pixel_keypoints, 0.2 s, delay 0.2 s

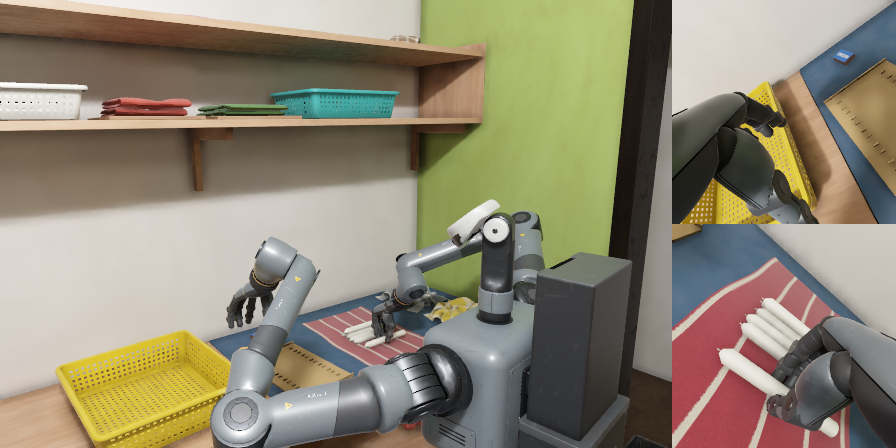R 146 346 1477, 2 98 20, -59 -16 79, 14, tips 16 29 123, 25 59 125, 6 60 124, -14 58 122. L -184 242 1131, 2 98 20, 69 14 -72, 96, tips 17 13 122, 29 -106 123, 6 -107 125, -18 -107 121. Base. Camera 663, -2 -98 -20

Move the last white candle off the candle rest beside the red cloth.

R545613502548670506544666499t501510498i499494498m500498499r500497499 L419579500 B500500500
